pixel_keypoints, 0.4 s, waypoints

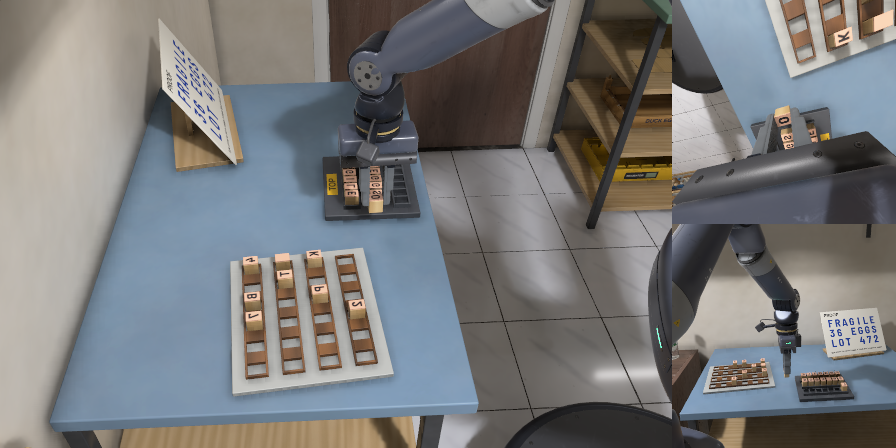R 62 -44 974, 2 75 66, -100 7 -5, 21. Camera 698, -1 -75 -67

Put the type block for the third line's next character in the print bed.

R556298595563391587544393588
